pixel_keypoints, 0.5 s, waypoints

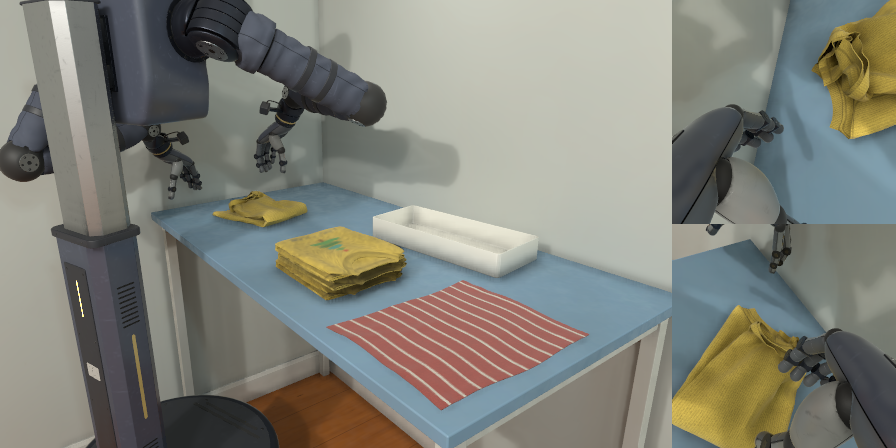R -179 -158 1468, 9 96 25, -78 -9 61, 61, tips 15 9 124, 21 85 125, 4 85 125, -13 86 121, -27 88 109. L -440 -97 1518, 2 95 30, -40 29 -87, 96, tips 15 12 123, 21 -106 124, 4 -106 125, -13 -107 122, -28 -104 102. Base. Camera 442, -2 -95 -30

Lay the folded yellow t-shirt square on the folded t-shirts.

R443356483458424484435420488t500498500i500502500m500502500r500502500l500501500 L345388500t500500500i500501500m500501500r500501500l501500500 B500500500
